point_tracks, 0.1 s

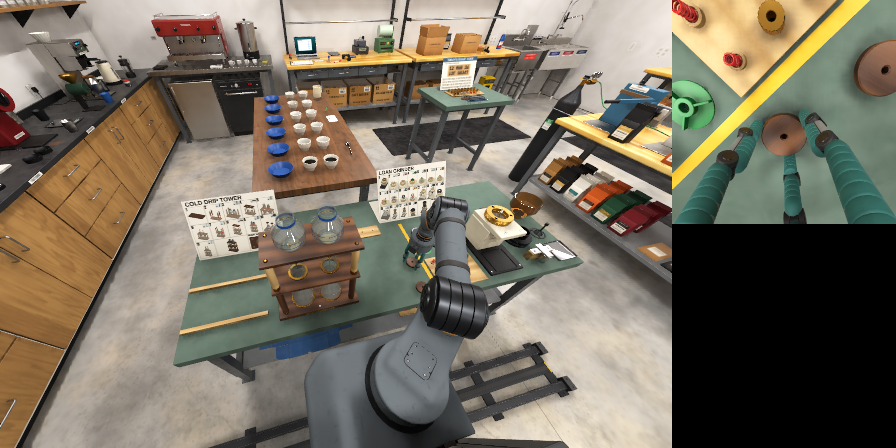R 376 186 1102, 0 68 74, 22 72 -66, 56. Base. Camera 952, 0 -68 -73
0: (417.9, 246.1, 1.014)
1: (407.9, 254.5, 1.127)
2: (414.9, 267.3, 1.077)
base: (0.000, 0.000, 0.000)

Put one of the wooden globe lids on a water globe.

0: (418.2, 245.4, 1.010)
1: (408.6, 254.6, 1.120)
2: (414.7, 265.9, 1.076)
